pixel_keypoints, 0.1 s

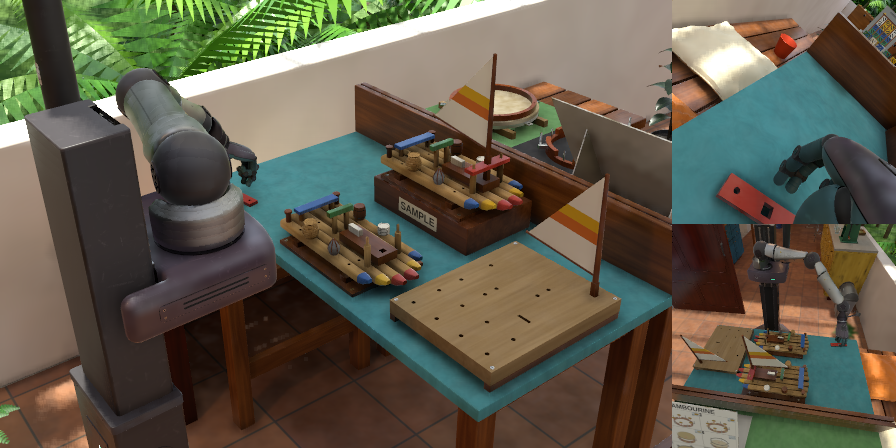R -240 -97 2056, 3 86 51, 70 -38 60, 39, tips 15 20 125, 23 73 126, 6 74 125, -10 40 66, -21 39 60. Base. Camera 986, -3 -86 -50

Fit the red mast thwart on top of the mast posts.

R397374501391448499412433502t500500500i500500500m500500500r500500500l500500500 B500500500
